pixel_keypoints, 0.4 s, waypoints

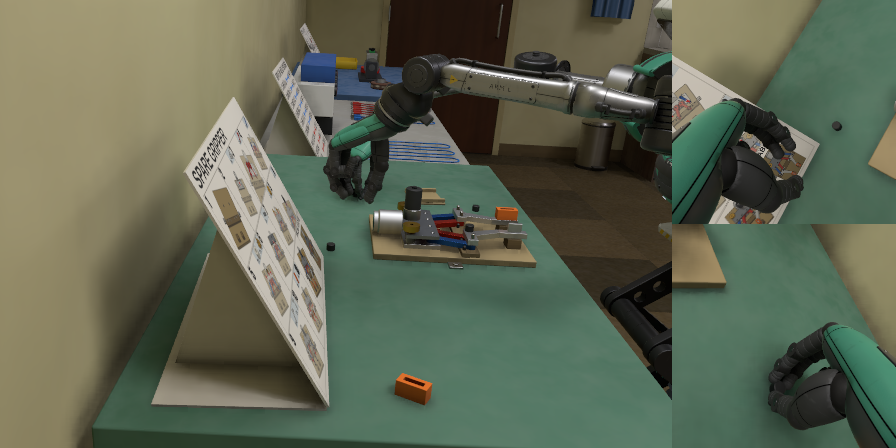R 56 -70 1447, -5 94 35, -77 18 -61, 6, tips 15 36 124, 24 57 126, 6 58 125, -10 40 62, -21 40 56. L 33 -50 1043, -5 94 35, 86 22 -46, 25, tips 15 -27 124, 24 -67 125, 6 -67 125, -10 -40 66, -21 -39 60. Base. Camera 446, 5 -94 -35

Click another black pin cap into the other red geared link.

R529365498528446497521447500t501509497i499495499m499495498r500500497l500500497 L525337500532455501509446499t500500500i500500500r500500500l500500500 B500500500
